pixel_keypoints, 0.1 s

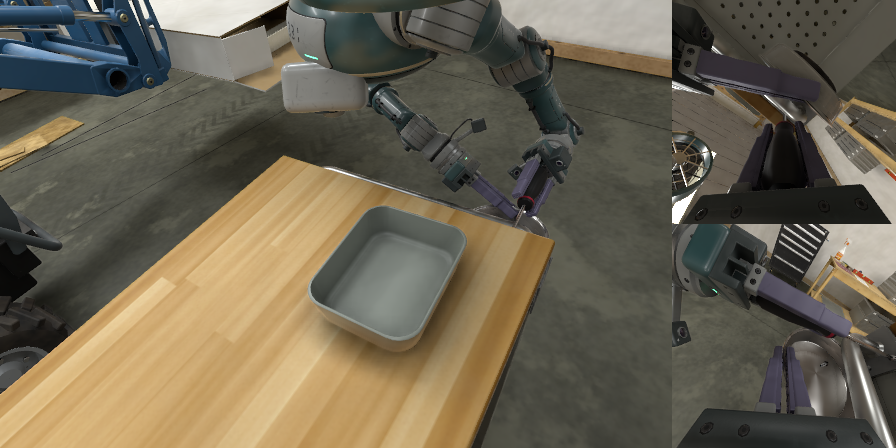R 332 -26 760, 74 67 -11, -46 38 -80, 5. L 329 -40 695, -57 62 -54, 64 75 19, 32. Camera 1395, -14 -71 -69

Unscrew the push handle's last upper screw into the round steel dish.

R624417500673474496672480502 L707408501693469491682460512
